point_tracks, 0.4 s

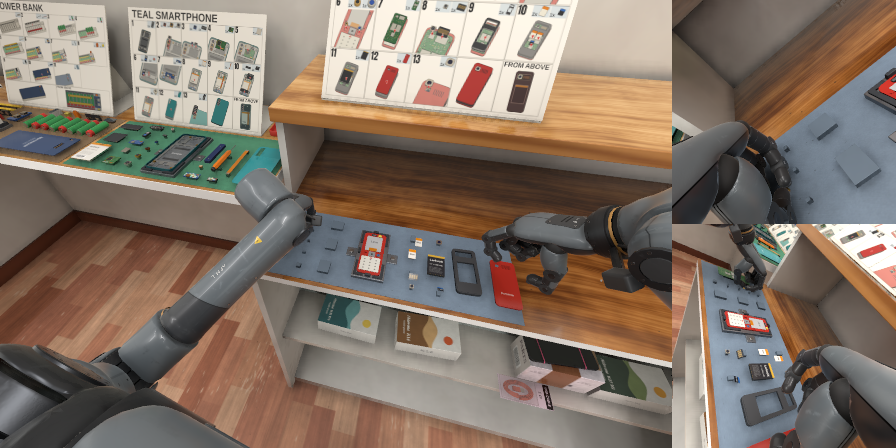R 291 75 486, 0 70 71, -52 -61 60, 25, tips 17 18 107, 27 75 109, 6 44 75, -13 40 66. L -78 20 691, 0 70 71, -23 69 -68, 0, tips 17 -38 107, 25 -54 109, 6 -44 75, -13 -41 66. Base. Camera 506, 0 -70 -71
0: (550.1, 216.0, 0.401)
1: (524.9, 278.6, 0.473)
2: (500.6, 259.2, 0.500)
3: (0.017, 0.018, 0.107)
4: (0.027, 0.075, 0.109)
5: (0.006, 0.044, 0.075)
6: (-0.013, 0.040, 0.066)
10: (296.8, 191.6, 0.606)
11: (300.3, 234.8, 0.684)
12: (302.9, 228.7, 0.698)
13: (0.017, -0.038, 0.107)
14: (0.025, -0.054, 0.109)
15: (0.006, -0.044, 0.075)
16: (-0.013, -0.041, 0.066)
base: (0.000, 0.000, 0.000)

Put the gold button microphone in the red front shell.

0: (550.1, 216.0, 0.401)
1: (525.0, 278.7, 0.472)
2: (500.5, 259.2, 0.500)
3: (0.017, 0.018, 0.108)
4: (0.026, 0.075, 0.109)
5: (0.006, 0.044, 0.074)
6: (-0.013, 0.040, 0.067)
13: (0.018, -0.039, 0.107)
14: (0.025, -0.051, 0.108)
15: (0.006, -0.044, 0.072)
16: (-0.013, -0.041, 0.063)
